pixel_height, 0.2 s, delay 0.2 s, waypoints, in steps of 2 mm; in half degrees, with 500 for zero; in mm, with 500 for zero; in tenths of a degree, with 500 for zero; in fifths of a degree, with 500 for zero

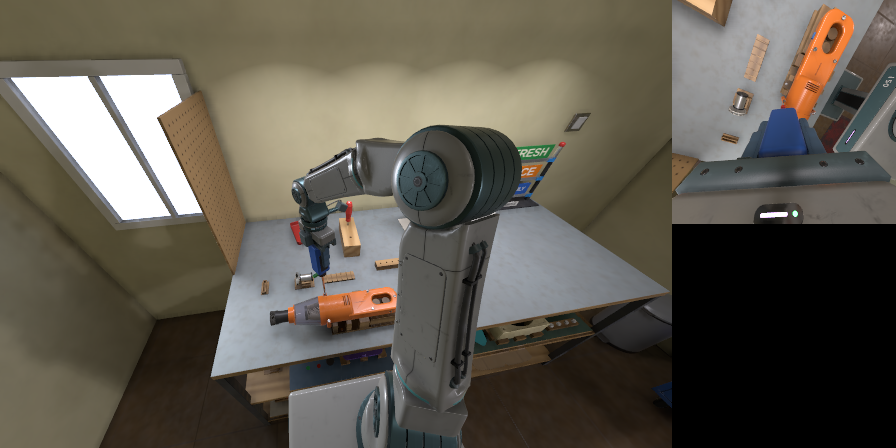R -45 506 443, 8 99 -8, 62 -11 -78, 42. Base. Head -10 40. Camera 1528, 0 65 76, 100 0 0

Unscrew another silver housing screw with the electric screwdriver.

R320257510500501500489 B500500500 E500500
